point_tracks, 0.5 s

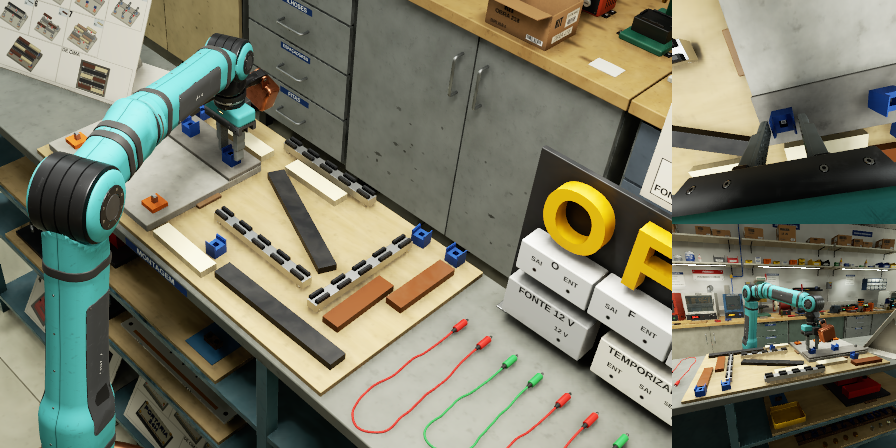R -222 -158 1957, -5 75 66, -70 -50 51, 39. Camera 2119, 5 -75 -66
0: (228.5, 100.8, 1.877)
1: (239.1, 154.6, 1.942)
2: (221.1, 141.8, 1.972)

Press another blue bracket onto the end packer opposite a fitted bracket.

0: (255.6, 87.5, 1.821)
1: (265.7, 143.3, 1.886)
2: (246.6, 130.4, 1.916)
